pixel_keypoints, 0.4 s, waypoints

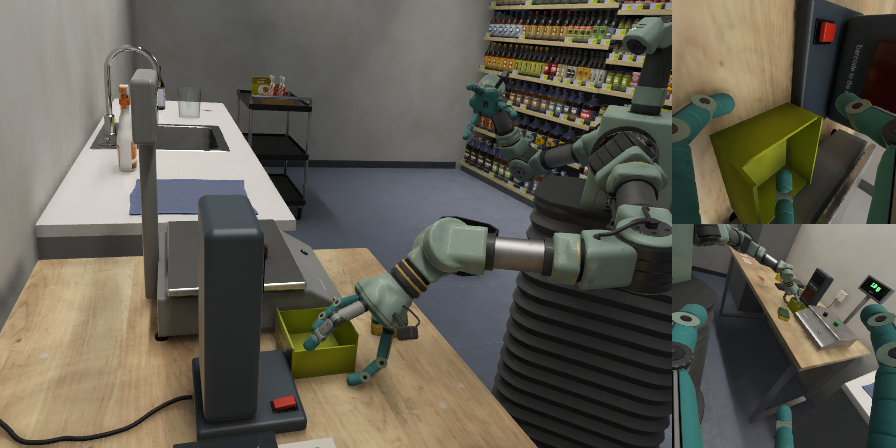R 409 -309 1486, -31 48 -82, -95 -12 29, 142, tips 0 -82 147, 71 41 147, -71 41 147. L -11 193 826, -74 66 6, -38 -35 -85, 103, tips 0 60 147, 51 -29 147, -52 -30 146. Camera 513, 8 -94 -34

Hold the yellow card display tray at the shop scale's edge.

R648315500675336500616331500 L555571489480635484513659494t500501500i507493499m500500501
